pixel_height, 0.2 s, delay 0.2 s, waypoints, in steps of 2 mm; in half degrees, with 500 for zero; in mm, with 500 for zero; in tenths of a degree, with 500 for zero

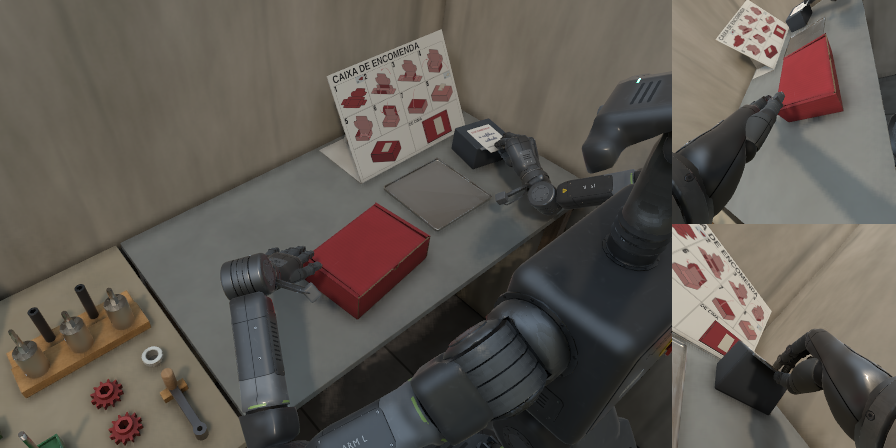R 450 916 1208, -14 48 87, -20 -87 45, 0, tips 15 38 125, 24 53 126, 6 52 126, -10 40 66, -22 39 60. L -92 875 670, 2 100 6, -30 7 -95, 30, tips 55 -104 75, 26 -143 97, 4 -153 102, -18 -143 101, -40 -122 85. Base. Camera 1838, 0 71 71, 100 0 0

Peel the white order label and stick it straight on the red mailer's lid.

R500146461500499500500t505536478i495481489m498483487r500500498l501500498 L289295481501501499501t501500500i500501500m500501501r500498497l499500501 B500501500
